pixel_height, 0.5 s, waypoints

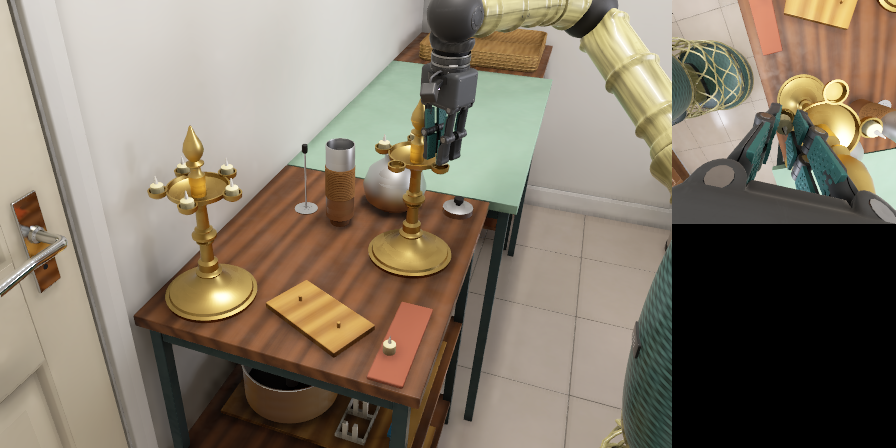R 188 463 982, 1 100 0, -63 0 78, 19. Camera 727, 0 53 85, 100 0 0

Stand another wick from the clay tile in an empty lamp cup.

R440153254500500500498
